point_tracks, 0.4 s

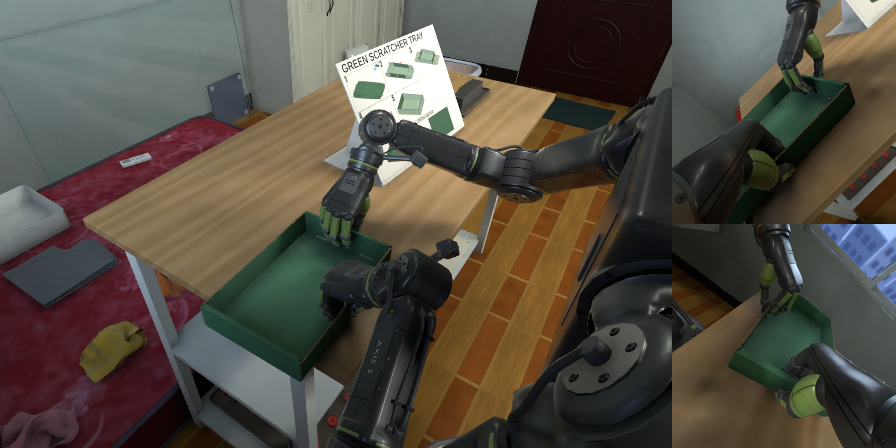R 29 31 879, -1 81 59, -57 48 -66, 3, tips 15 40 122, 19 58 124, 4 59 125, -13 61 121, -28 61 109. L 23 141 746, -10 70 71, 68 57 -46, 0, tips 16 -39 124, 21 -52 126, 4 -49 125, -12 -46 121, -28 -49 109. Base. Camera 1384, 0 -78 -63
0: (351.5, 187.2, 0.808)
1: (353.0, 235.6, 0.887)
2: (346.5, 241.6, 0.871)
3: (0.015, 0.040, 0.122)
4: (0.019, 0.058, 0.124)
5: (0.004, 0.059, 0.125)
6: (-0.013, 0.061, 0.121)
7: (-0.028, 0.061, 0.109)
10: (358.8, 261.4, 0.661)
11: (352.9, 310.4, 0.741)
12: (344.7, 302.6, 0.750)
13: (0.016, -0.039, 0.124)
14: (0.021, -0.052, 0.126)
15: (0.004, -0.049, 0.125)
16: (-0.012, -0.046, 0.121)
17: (-0.028, -0.049, 0.109)
base: (0.000, 0.000, 0.000)

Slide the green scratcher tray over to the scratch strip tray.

0: (358.6, 182.1, 0.823)
1: (352.0, 236.6, 0.884)
2: (346.6, 239.9, 0.869)
3: (0.019, 0.070, 0.106)
4: (0.020, 0.042, 0.117)
5: (0.005, 0.048, 0.119)
6: (-0.012, 0.057, 0.119)
7: (-0.028, 0.058, 0.108)
10: (358.7, 263.6, 0.664)
11: (353.1, 312.7, 0.744)
12: (345.0, 304.9, 0.754)
13: (0.014, -0.074, 0.105)
14: (0.017, -0.023, 0.110)
15: (0.005, -0.043, 0.122)
16: (-0.012, -0.044, 0.120)
